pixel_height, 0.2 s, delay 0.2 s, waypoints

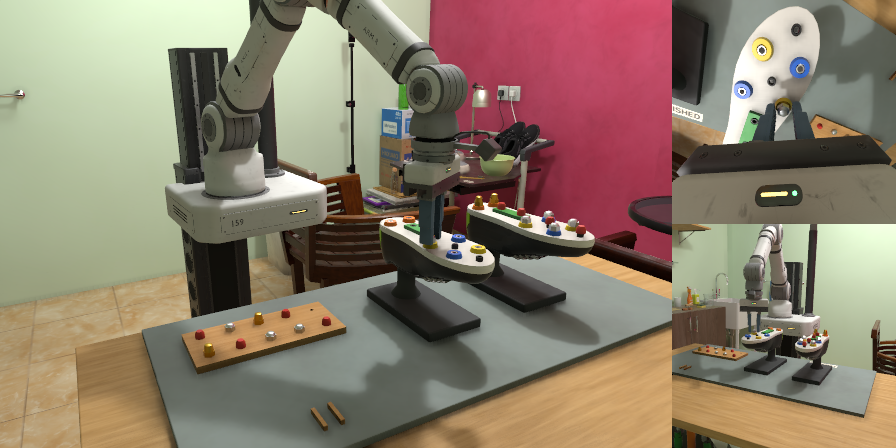R 147 262 775, 0 100 1, -55 1 -83, 22. Base. Camera 445, -1 30 95, 100 2 0

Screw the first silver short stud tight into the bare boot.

R430233184500405499501 B500500500
